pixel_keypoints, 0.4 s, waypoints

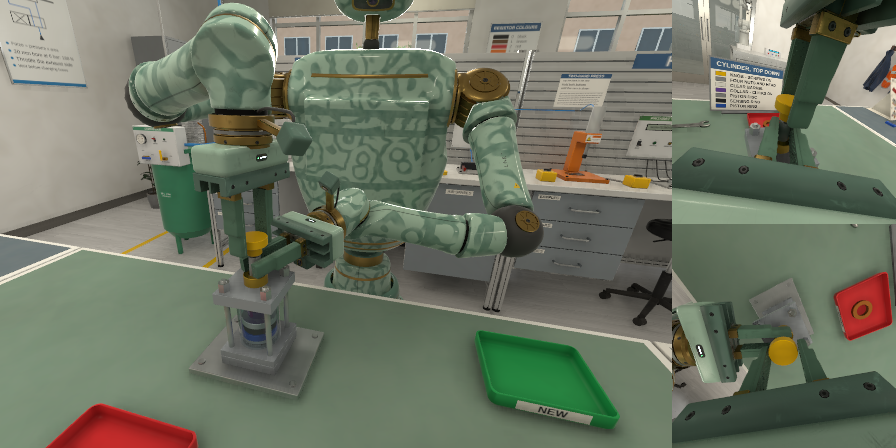R -108 20 391, -3 93 37, -45 31 -84, 37. L -106 53 404, -64 34 -69, -77 -26 58, 15. Base. Camera 351, 2 -93 -37

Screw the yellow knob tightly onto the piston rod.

R403377498425510498394533498 L480510500414555489424563511 B500500500
